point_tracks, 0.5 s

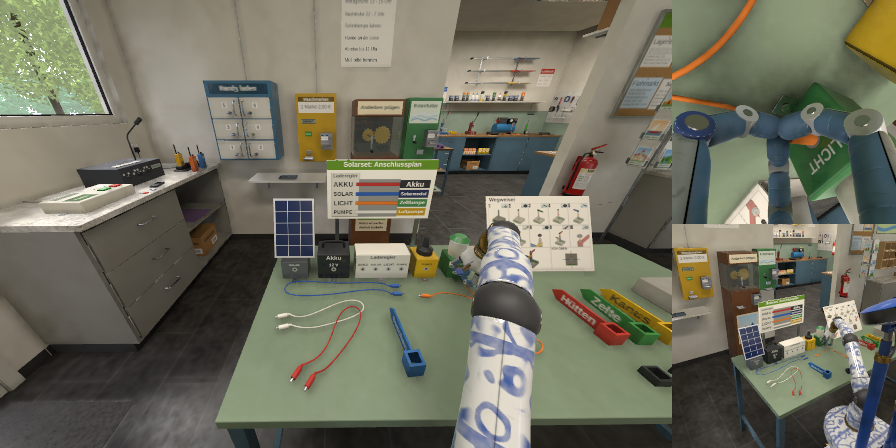R 456 186 814, -2 64 77, -3 -77 64, 2, tips 0 -11 133, 8 -1 130, -8 -1 130. Base. Camera 1328, 0 -90 -45
0: (477.5, 257.1, 0.722)
1: (461.7, 277.1, 0.807)
2: (459.3, 271.5, 0.821)
3: (0.000, -0.011, 0.133)
4: (0.008, -0.001, 0.130)
5: (-0.008, -0.001, 0.130)
base: (0.000, 0.000, 0.000)

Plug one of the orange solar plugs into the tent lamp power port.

0: (477.9, 257.4, 0.717)
1: (461.9, 277.2, 0.803)
2: (459.7, 272.2, 0.816)
3: (0.000, -0.006, 0.128)
4: (0.003, 0.001, 0.126)
5: (-0.003, 0.001, 0.126)
